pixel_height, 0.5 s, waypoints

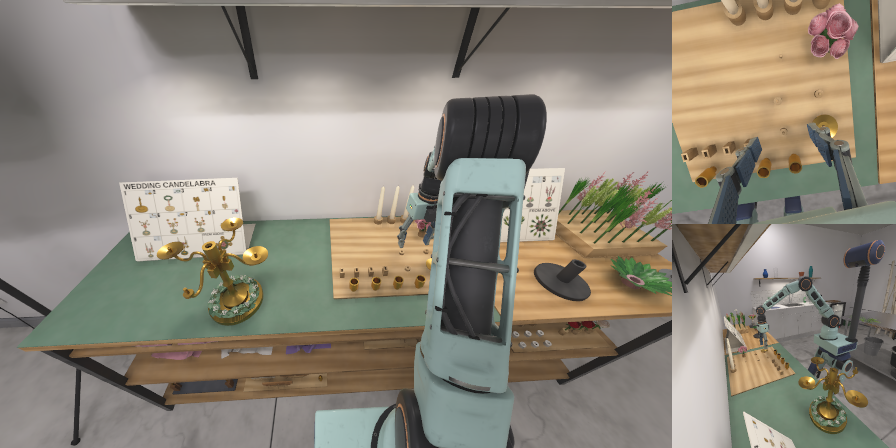R 271 543 556, 0 100 2, 99 0 15, 80. Base. Camera 676, 0 64 77, 100 0 0

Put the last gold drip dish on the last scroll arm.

R437256073498511500500
